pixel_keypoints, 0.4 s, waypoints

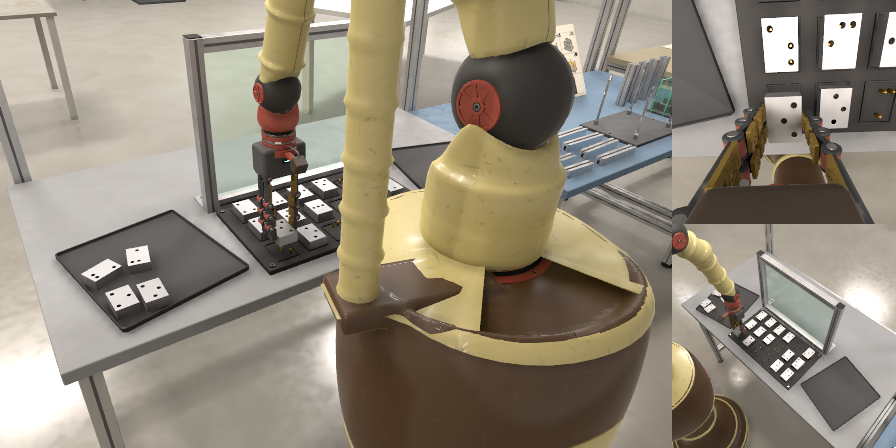R -112 -1 1057, -3 85 53, 83 -27 49, 41. Base. Camera 648, 4 -84 -54

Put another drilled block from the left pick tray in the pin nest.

R443426504433510506455499502 B500500500
